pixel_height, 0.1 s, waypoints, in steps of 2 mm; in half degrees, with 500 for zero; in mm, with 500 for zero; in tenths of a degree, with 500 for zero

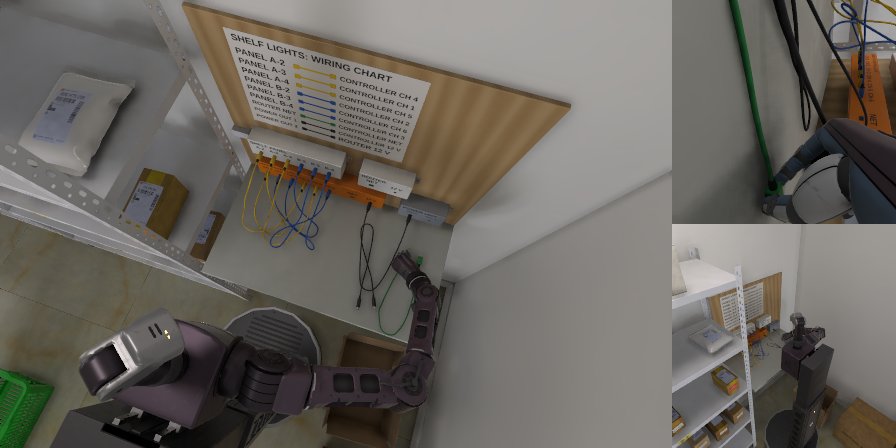R 234 1116 272, 35 71 62, -87 0 49, 3, tips 12 28 105, 13 50 106, 5 37 56, -8 34 50, -18 34 45. Base. Camera 1977, 1 94 33, 100 -1 0

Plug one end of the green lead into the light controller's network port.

R406256437500500500497t501509497i502490497m500500501r500500501l500500500 B500500501
